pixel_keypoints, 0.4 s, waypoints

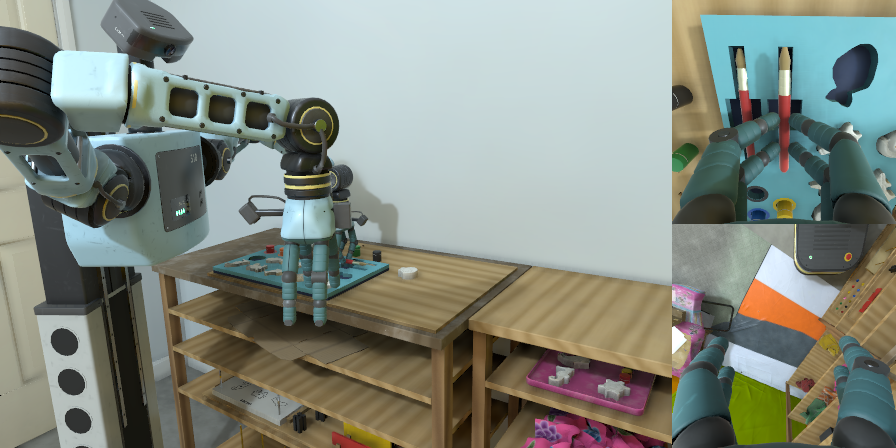R -29 94 681, 4 97 22, 13 -22 97, 112, tips 19 -66 131, 19 66 131, -19 66 131, -19 -66 131. L 12 92 1418, 4 97 23, -61 20 -76, 8, tips 18 12 130, 19 -12 130, -19 -12 130, -19 12 130. Base. Camera 452, -4 -97 -22

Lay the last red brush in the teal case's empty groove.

R472472499468633499485580499i500500500m500500500r500500500 L502486500501550502505547498t500496499i500507497m500506497r500493498 B500500500
